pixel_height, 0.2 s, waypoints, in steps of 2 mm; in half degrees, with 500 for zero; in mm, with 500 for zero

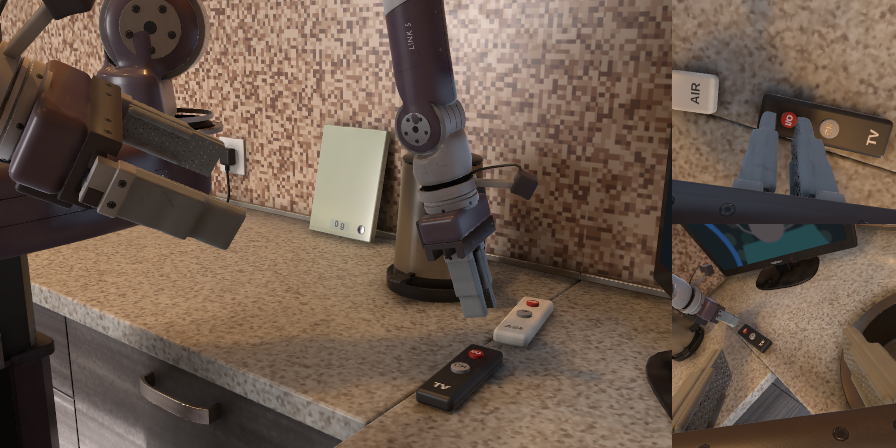R -87 103 487, 82 44 36, 25 27 -93, 94. L 170 314 811, 28 96 -6, -54 10 -84, 16. Camera 1282, 0 26 97, 100 0 0

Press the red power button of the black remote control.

R208185590500500500500 L461271503500500501524
